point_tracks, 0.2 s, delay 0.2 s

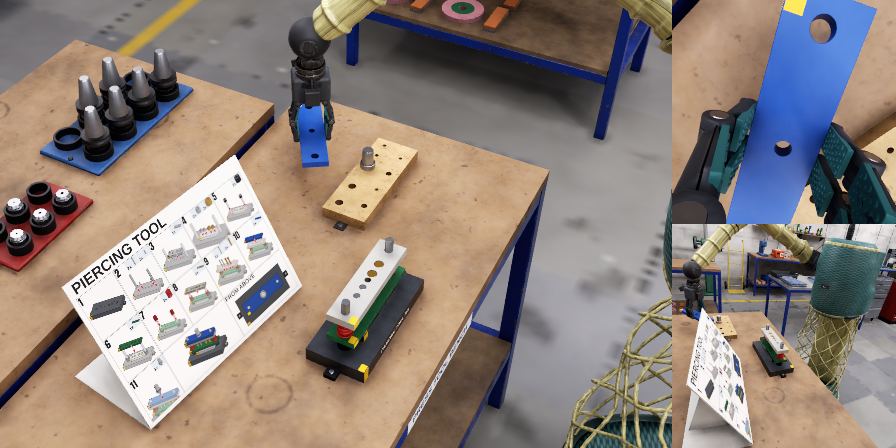R -53 -209 2092, 0 73 69, 100 -6 7, 56. Base. Camera 1387, 0 -73 -68
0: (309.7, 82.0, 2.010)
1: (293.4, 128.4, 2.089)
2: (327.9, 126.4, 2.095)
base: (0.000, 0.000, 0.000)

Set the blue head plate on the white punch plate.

0: (318.6, 91.5, 1.917)
1: (306.2, 144.0, 1.987)
2: (332.8, 133.3, 2.013)
